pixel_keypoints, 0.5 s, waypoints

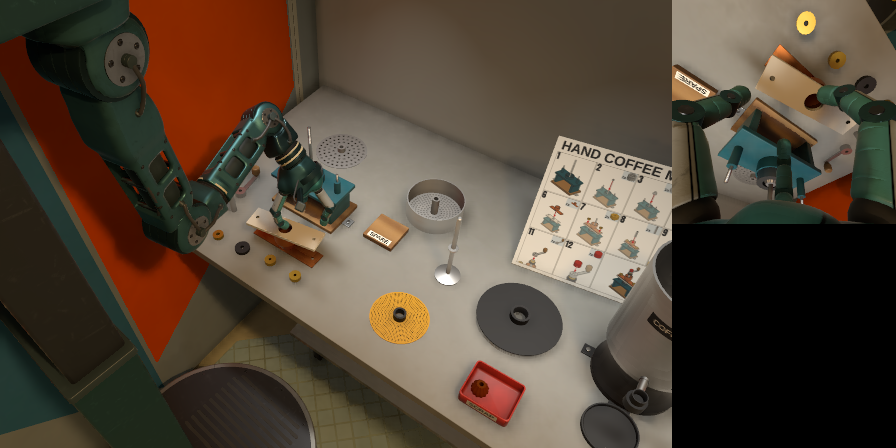R -70 -23 1217, 3 65 76, -90 -32 31, 78, tips 0 -47 152, 41 24 153, -41 24 152. Base. Camera 1774, -2 -66 -75

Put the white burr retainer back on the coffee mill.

R467455530491523526450499528t500500500i500500500m500500500 B500500500
